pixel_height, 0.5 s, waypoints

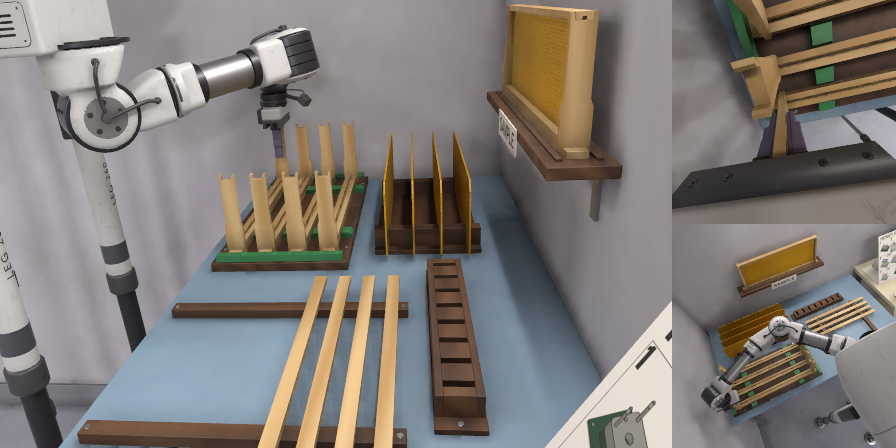R -172 352 1438, 0 100 0, -12 0 -99, 9. Base. Camera 458, -3 36 93, 100 7 0

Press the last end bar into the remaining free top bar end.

R279148113500500500512 B500500500
